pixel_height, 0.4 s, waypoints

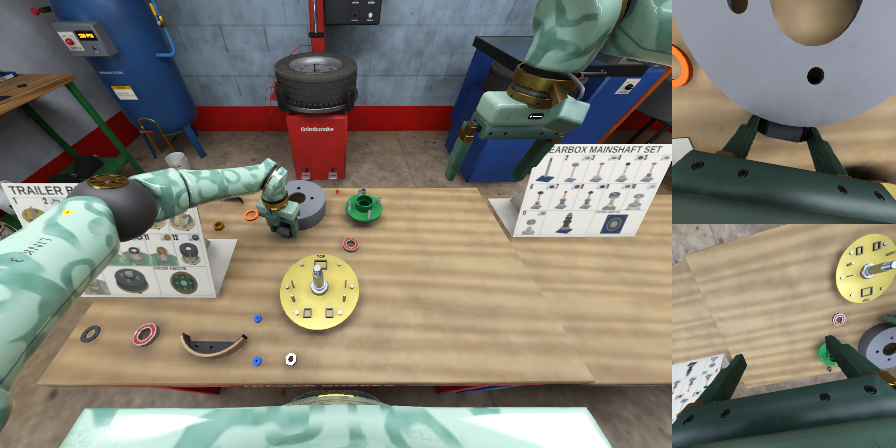R 260 240 319, 0 100 0, -100 0 0, 110. L -163 555 438, -1 100 0, 95 1 -31, 66. Base. Head 0 50. Camera 584, 0 77 64, 100 0 0

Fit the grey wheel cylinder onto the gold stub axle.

R485171344500500500500 L282226048500500500490 B500500500
